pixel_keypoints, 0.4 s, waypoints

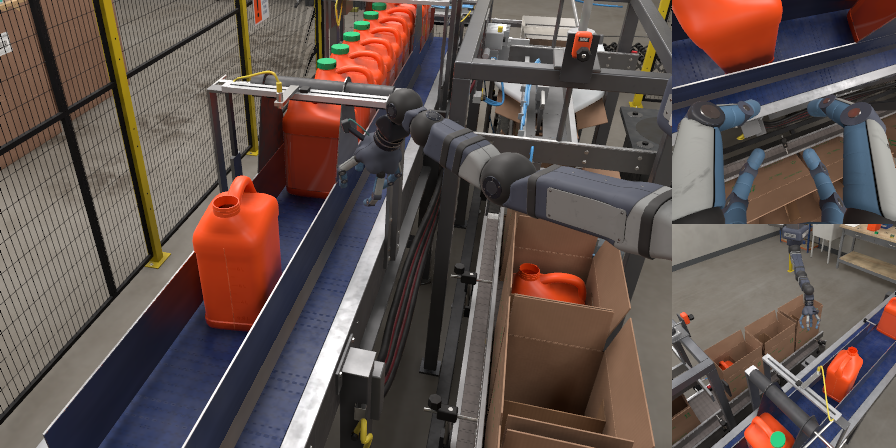R 64 -92 1366, -27 54 80, 95 1 32, 77, tips 0 -47 146, 47 0 146, 0 46 146, -47 0 147. Base. Camera 1538, -1 -84 -55

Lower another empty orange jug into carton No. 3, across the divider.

R544388500506437499547439501t500500500i501500500m500500499r500500500 B498457563
